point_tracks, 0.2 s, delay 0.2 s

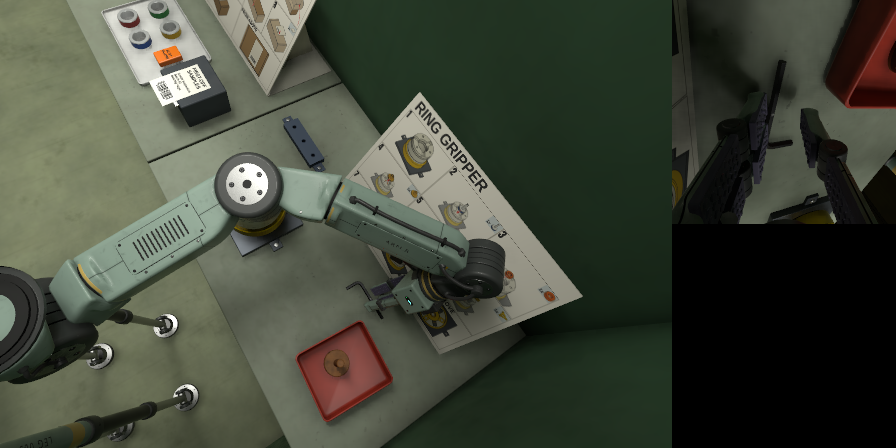R 85 155 729, -54 36 76, -61 46 -64, 26. Base. Camera 760, 11 -35 -93
0: (419.3, 286.0, 0.637)
1: (382.9, 292.4, 0.744)
2: (370.8, 305.8, 0.714)
base: (0.000, 0.000, 0.000)

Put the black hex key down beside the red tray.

0: (408.5, 275.5, 0.581)
1: (384.5, 283.1, 0.697)
2: (367.4, 295.8, 0.675)
